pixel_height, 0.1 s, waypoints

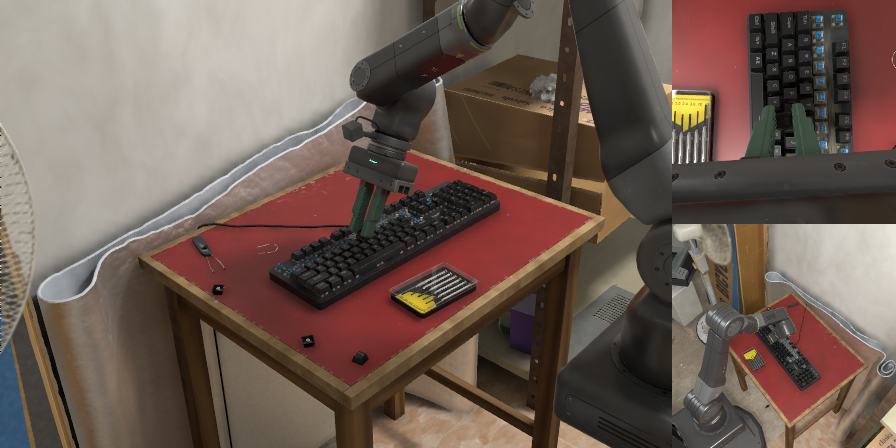R 12 635 1108, -34 88 -34, -70 0 71, 16. Base. Camera 710, -2 49 87, 100 5 0

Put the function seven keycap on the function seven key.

R355211070500504500498 B500500500
